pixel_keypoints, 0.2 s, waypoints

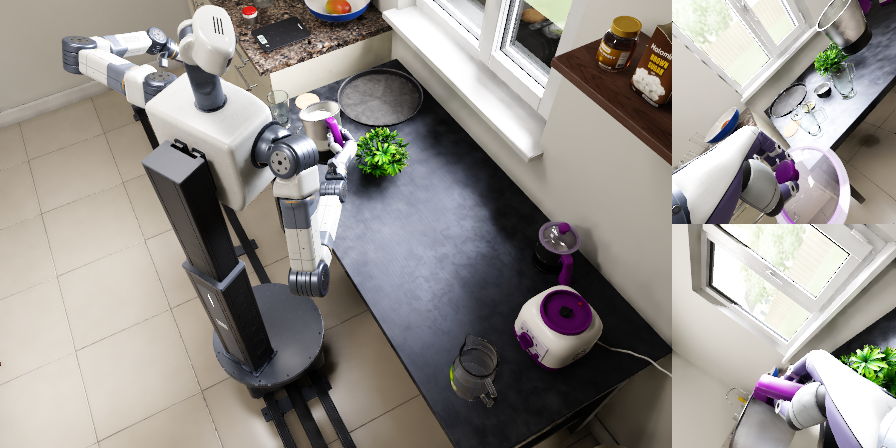R -8 -298 1810, -47 -76 45, 88 -44 18, 0, tips 15 39 122, 21 54 125, 5 45 120, -11 47 118, -28 48 108. L -484 -539 2084, 20 55 81, -95 29 4, 12, tips 17 -26 123, 24 -58 128, 5 -49 125, -12 -47 122, -28 -49 109. Base. Camera 2359, -5 -59 -80

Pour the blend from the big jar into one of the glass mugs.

R512400508492366512497361512t504532485i497471484m500498499r498514508l501499500 L355242499365282499371280500t504463484i494532485m500509495r500499500l500500500 B500500500
